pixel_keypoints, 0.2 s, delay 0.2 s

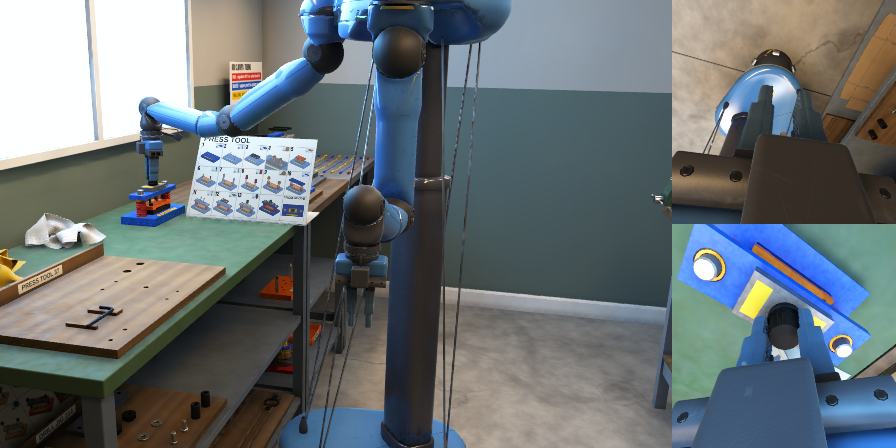R -608 -157 2138, -4 97 23, -52 -22 83, 27. L 46 182 1240, -2 97 24, -99 -5 11, 21. Base. Camera 1376, 2 -97 -24

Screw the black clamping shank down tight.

R316374499315429505319427495 L525550500 B500500500
